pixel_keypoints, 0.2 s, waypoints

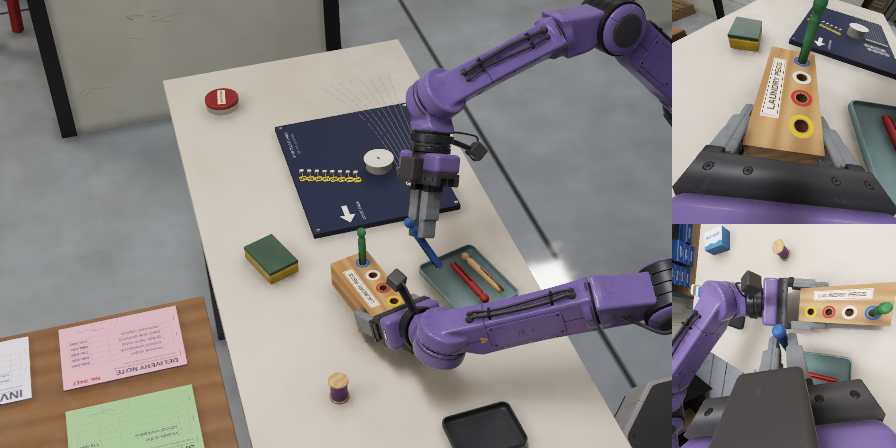R 136 9 1774, -10 99 9, -59 -13 79, 11. L 78 143 1854, -38 -13 91, 89 -33 33, 74. Camera 1345, -5 -76 -65

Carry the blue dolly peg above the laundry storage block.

R591389496585503494574500487 L579630489568594488524621490
